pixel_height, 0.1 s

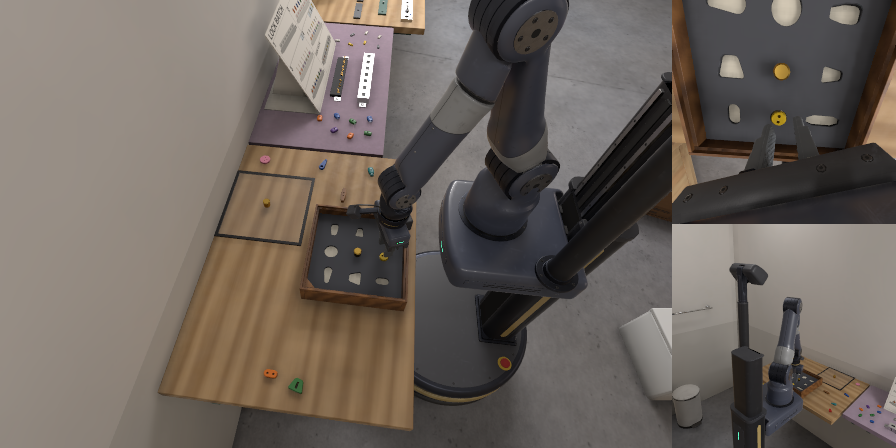R 126 802 481, 0 100 0, -25 0 97, 26. Base. Camera 871, 1 83 56, 100 -1 0

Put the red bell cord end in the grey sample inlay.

R388228080500495500505 B500500500
